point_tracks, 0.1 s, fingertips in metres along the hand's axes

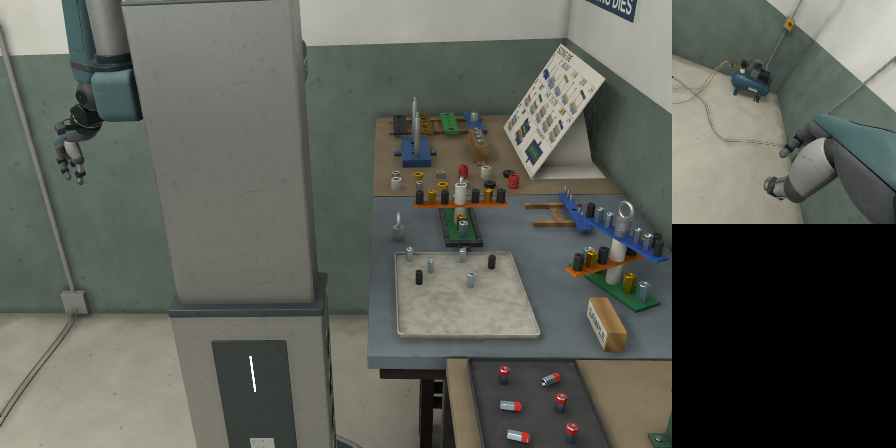R -612 -110 1436, -2 92 38, -78 -25 57, 21, tips 15 22 124, 15 72 126, 6 44 74. Base. Camera 662, -4 -89 -46
0: (65.1, 125.0, 1.390)
1: (77.4, 177.5, 1.424)
2: (68.0, 173.8, 1.447)
3 thumb: (0.015, 0.022, 0.124)
4 index: (0.015, 0.072, 0.126)
5 middle: (0.006, 0.044, 0.074)
base: (0.000, 0.000, 0.000)

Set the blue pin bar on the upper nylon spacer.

0: (68.8, 124.1, 1.394)
1: (80.7, 176.5, 1.428)
2: (71.6, 172.9, 1.451)
5 middle: (0.006, 0.044, 0.075)
